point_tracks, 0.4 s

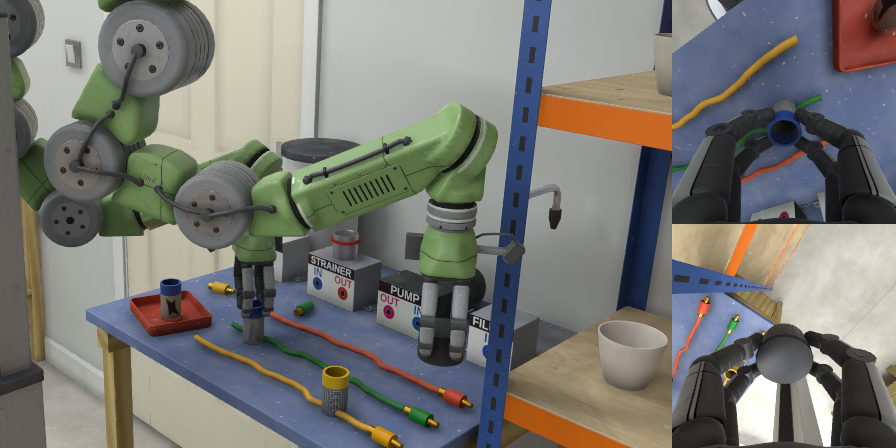R 134 144 1074, -4 95 30, -14 30 -95, 43, tips 18 -29 146, 18 30 146, -18 29 146, -18 -28 146. L -146 145 1504, -4 95 30, -29 -30 91, 21, tips 19 19 147, 18 -18 147, -18 -19 147, -18 19 147. Base. Camera 667, 4 -95 -30
0: (447.9, 247.1, 1.037)
1: (441.1, 326.3, 1.103)
2: (439.9, 347.3, 1.044)
3: (0.018, -0.029, 0.146)
4: (0.018, 0.030, 0.146)
5: (-0.018, 0.029, 0.146)
6: (-0.018, -0.028, 0.146)
10: (253.4, 240.4, 1.468)
11: (250.4, 300.1, 1.523)
12: (255.1, 309.0, 1.485)
13: (0.019, 0.019, 0.147)
14: (0.018, -0.018, 0.147)
15: (-0.018, -0.019, 0.147)
16: (-0.018, 0.019, 0.147)
base: (0.000, 0.000, 0.000)

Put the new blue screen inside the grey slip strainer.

0: (448.2, 247.1, 1.037)
1: (441.2, 328.7, 1.096)
2: (440.4, 344.7, 1.051)
3: (0.017, -0.009, 0.139)
4: (0.023, 0.001, 0.137)
5: (-0.013, -0.001, 0.135)
6: (-0.013, 0.000, 0.136)
10: (253.6, 225.6, 1.460)
11: (251.6, 288.0, 1.506)
12: (254.3, 292.8, 1.485)
13: (0.019, 0.010, 0.144)
14: (0.018, -0.008, 0.143)
15: (-0.018, -0.008, 0.143)
16: (-0.018, 0.009, 0.144)
